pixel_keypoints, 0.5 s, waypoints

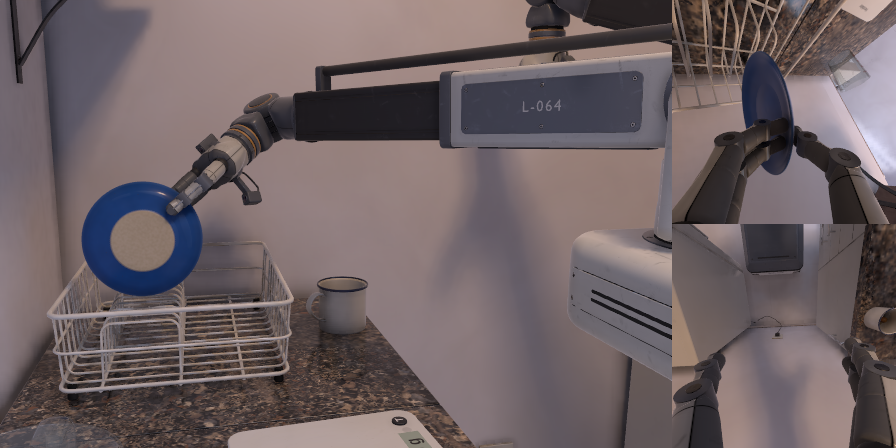R 354 -151 1083, 0 98 18, -98 4 -21, 126, tips 0 -75 146, 12 74 147, -12 74 147. L -225 -22 861, -47 61 -64, 62 -28 -73, 0, tips 0 12 146, 12 -2 143, -12 -4 145. Camera 372, 0 -98 -18

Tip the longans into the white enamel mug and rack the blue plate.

R706262500740368500664369500 L387411500339479501333485501t500478489i500513492m500520487
